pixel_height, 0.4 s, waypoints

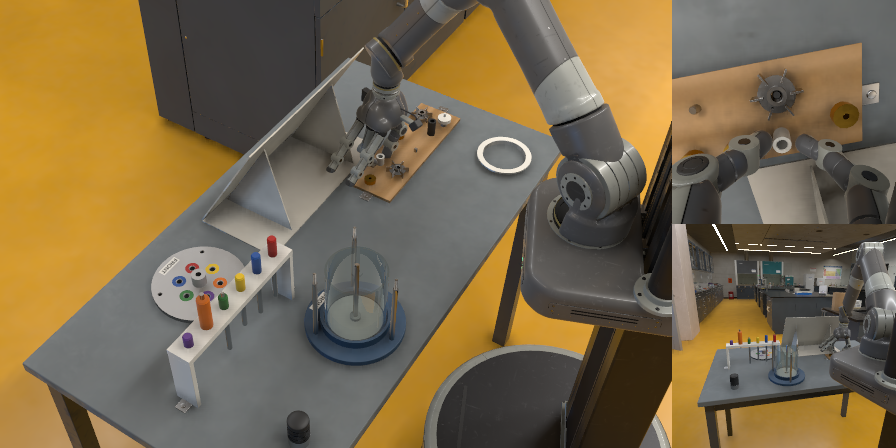R 104 1395 1539, -3 100 -3, -72 -5 -69, 23, tips 0 -24 176, 30 124 157, 0 22 178, -30 125 157. Base. Camera 1431, 0 73 69, 100 0 0

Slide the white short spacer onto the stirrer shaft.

R379154036500498500477t500507500i500500499m500495500r500500500 B500500499
